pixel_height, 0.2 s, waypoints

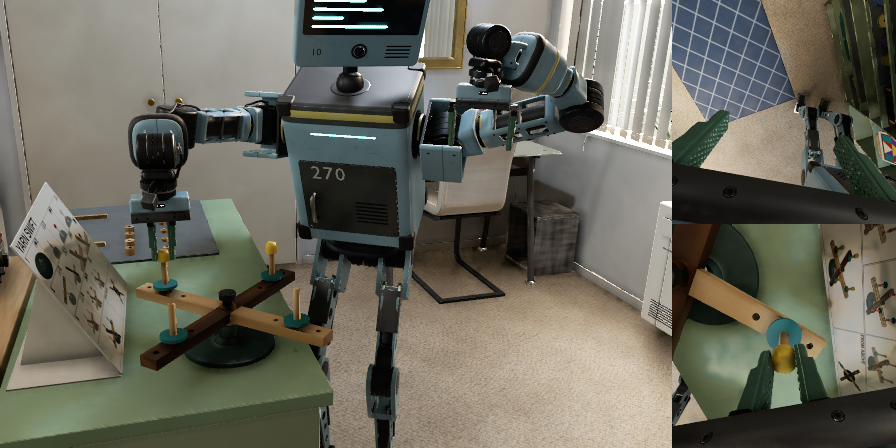R -339 476 1240, 0 100 -1, -96 -1 -27, 23. L 311 275 1400, -1 100 0, -96 -1 29, 110. Base. Camera 643, 0 31 95, 100 -1 0

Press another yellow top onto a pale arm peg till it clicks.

R162254164501500500513 L479141368500500499500 B500500500
